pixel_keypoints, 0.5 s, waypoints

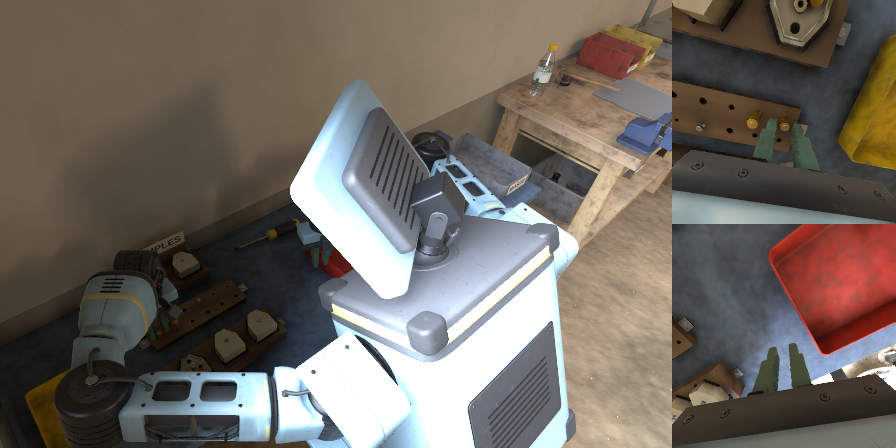R -40 90 1185, -7 73 68, 91 -22 34, 15. L -399 237 1064, -7 73 68, -74 42 -52, 21. Base. Camera 973, 7 -73 -68

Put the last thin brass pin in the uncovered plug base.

R486500500 L310603495317657501326650491
